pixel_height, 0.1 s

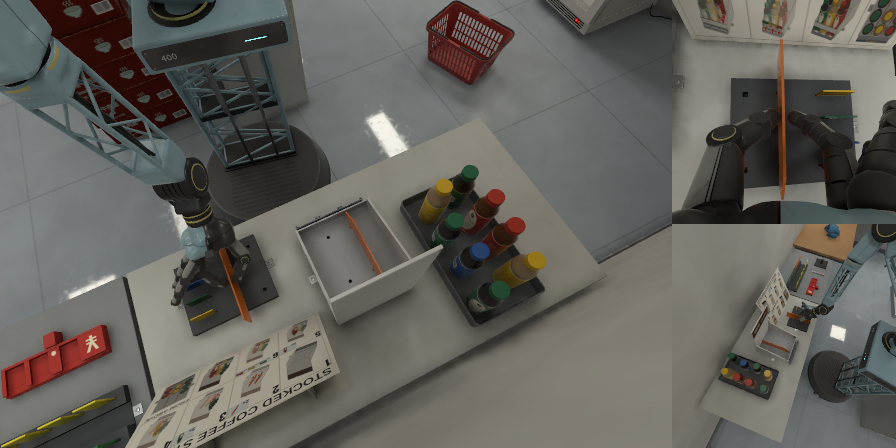R -302 828 198, 14 83 -54, -93 -8 -37, 9, tips 0 -17 176, 30 124 157, 0 15 178, -30 124 157. Base. Camera 902, -4 93 38, 100 4 0

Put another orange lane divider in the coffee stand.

R228277075500500500491t500505500i500500500m500495500r500500500
